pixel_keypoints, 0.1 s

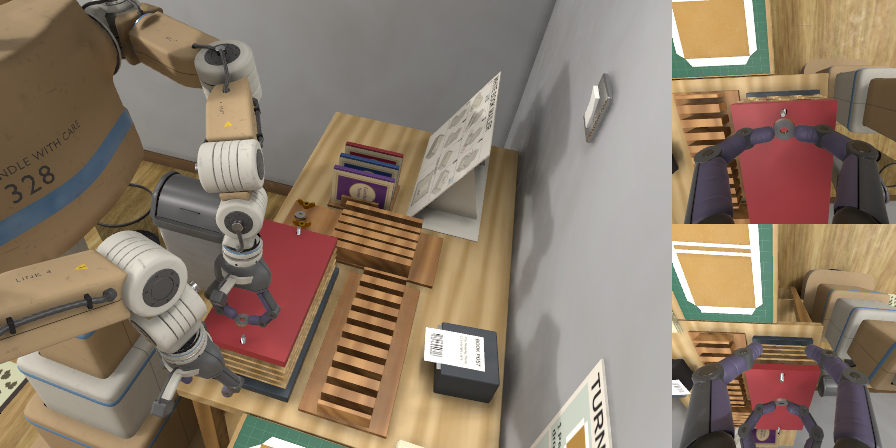R -196 240 763, -2 60 80, -96 -24 16, 49, tips 0 -33 146, 0 33 147. L -160 165 867, -11 79 60, -95 -25 16, 19, tips 0 18 130, 0 -18 131. Base. Camera 914, 6 -72 -69

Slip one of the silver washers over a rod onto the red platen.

R353688501393746500348725501t500500500i500500500 L405573501399647499412653501t500492496i500512494 B500500500
